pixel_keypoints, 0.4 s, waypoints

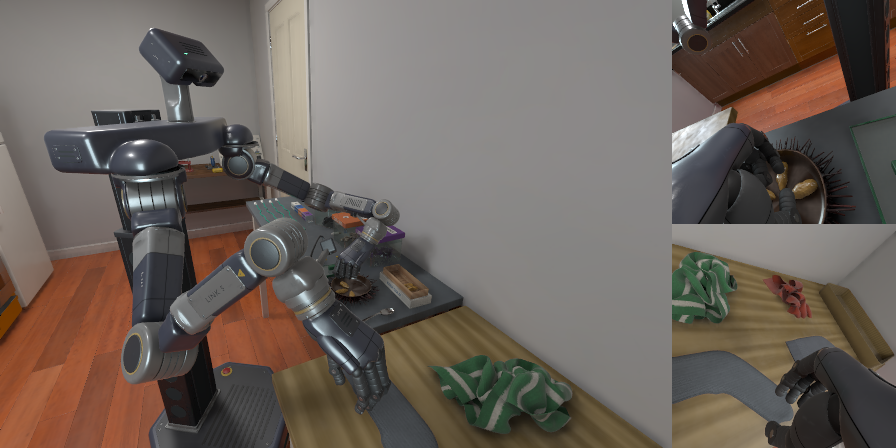R 27 236 456, -2 93 37, 91 17 -38, 28, tips 15 26 124, 21 68 125, 4 69 125, -12 69 121, -28 71 110. L 32 167 961, -12 88 45, 75 -22 62, 8, tips 17 -30 106, 18 -64 108, 6 -43 74, -10 -40 66, -21 -39 60. Base. Camera 559, 1 -93 -37

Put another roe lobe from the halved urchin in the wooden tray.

R520636501501724502534744498t500500500i500499500m500500500r500501500l500500500 L515535506513581509505587502t500500500i500500500m500500500r500500499l499499499 B500500500
